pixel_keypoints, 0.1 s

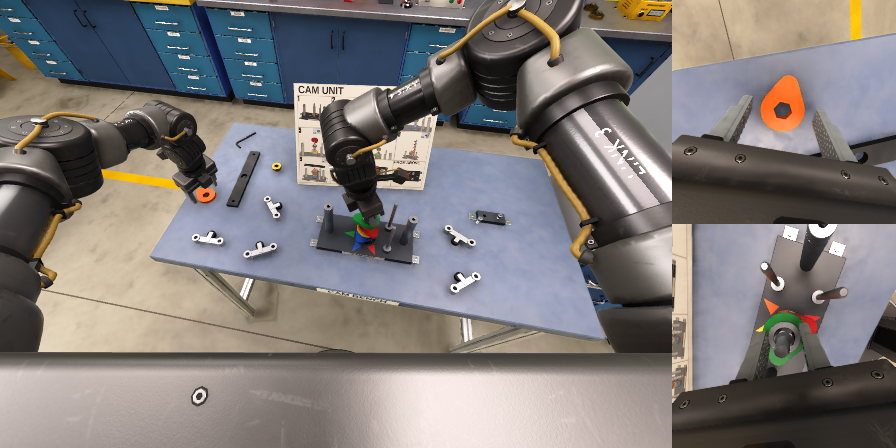R 87 -22 666, 26 44 86, 33 79 -51, 37. L -423 -106 828, -23 39 89, 54 -71 45, 74. Base. Head 0 57. Camera 1521, 0 -54 -84

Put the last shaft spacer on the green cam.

R525447500530476496536496505 L360422517381439514358468515 B500500500 E500500
